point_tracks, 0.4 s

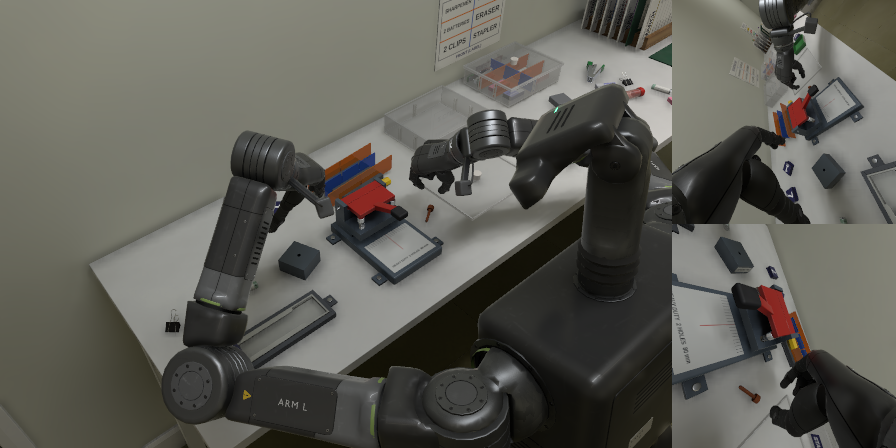R 198 -77 1231, 17 46 87, -93 -22 30, 16, tips 15 25 124, 15 69 126, 6 43 74, -10 40 66, -21 39 60. L -69 -29 1015, -23 55 80, -60 57 -56, 96, tips 15 13 123, 24 -104 125, 6 -106 126, -10 -40 66, -21 -39 60. Base. Camera 869, -5 -73 -69
0: (428.3, 153.5, 1.126)
1: (438.7, 187.6, 1.225)
2: (422.0, 184.1, 1.236)
3: (0.015, 0.025, 0.124)
4: (0.015, 0.069, 0.126)
5: (0.006, 0.043, 0.074)
6: (-0.010, 0.040, 0.066)
7: (-0.021, 0.039, 0.060)
10: (308.3, 161.2, 0.919)
11: (272.7, 225.3, 0.982)
12: (315.7, 187.8, 1.048)
13: (0.015, 0.013, 0.123)
14: (0.024, -0.104, 0.125)
15: (0.006, -0.106, 0.126)
16: (-0.010, -0.040, 0.066)
17: (-0.021, -0.039, 0.060)
base: (0.000, 0.000, 0.000)

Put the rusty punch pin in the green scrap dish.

0: (428.7, 160.5, 1.137)
1: (438.6, 193.6, 1.237)
2: (422.0, 190.3, 1.247)
4: (0.015, 0.068, 0.126)
6: (-0.010, 0.041, 0.065)
10: (308.2, 161.3, 0.919)
11: (272.6, 225.4, 0.982)
12: (315.7, 187.8, 1.047)
14: (0.024, -0.105, 0.125)
15: (0.006, -0.106, 0.125)
